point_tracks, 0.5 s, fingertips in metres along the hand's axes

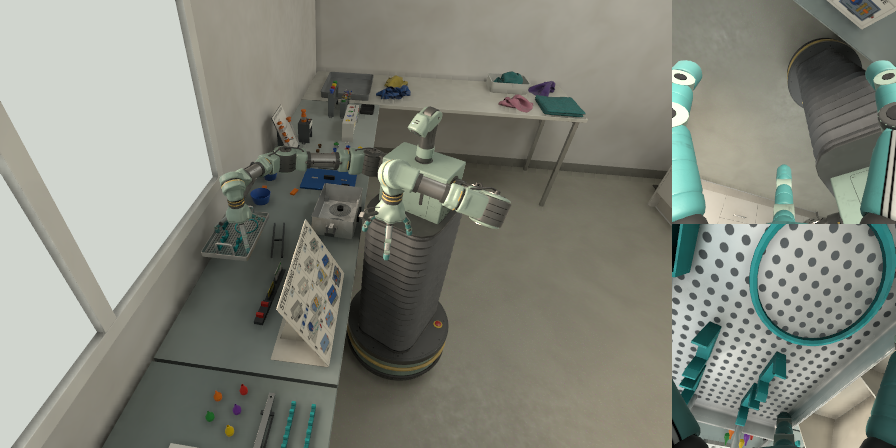R -359 46 1502, 1 78 62, 99 9 -13, 142, tips 0 -101 130, 95 55 130, -94 54 131. L 161 45 1229, -1 78 63, -80 -38 46, 142, tips 0 82 147, 71 -41 147, -71 -41 147. Base. Camera 1143, 2 -78 -63
0: (237.2, 210.1, 1.427)
1: (222.3, 233.0, 1.512)
2: (262.4, 237.0, 1.492)
3 thumb: (0.000, -0.101, 0.130)
4 index: (0.095, 0.055, 0.130)
5 middle: (-0.094, 0.054, 0.131)
10: (389.8, 206.8, 1.154)
11: (364.6, 227.3, 1.267)
12: (408.6, 247.9, 1.192)
13 thumb: (0.000, 0.082, 0.147)
14 index: (0.071, -0.041, 0.147)
15 middle: (-0.071, -0.041, 0.147)
base: (0.000, 0.000, 0.000)

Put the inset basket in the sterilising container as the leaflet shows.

0: (237.1, 209.4, 1.428)
1: (222.3, 232.3, 1.513)
2: (262.4, 236.4, 1.493)
3 thumb: (0.000, -0.134, 0.096)
4 index: (0.100, 0.070, 0.111)
5 middle: (-0.100, 0.070, 0.111)
10: (389.8, 206.1, 1.155)
11: (364.6, 226.7, 1.268)
12: (408.6, 247.2, 1.193)
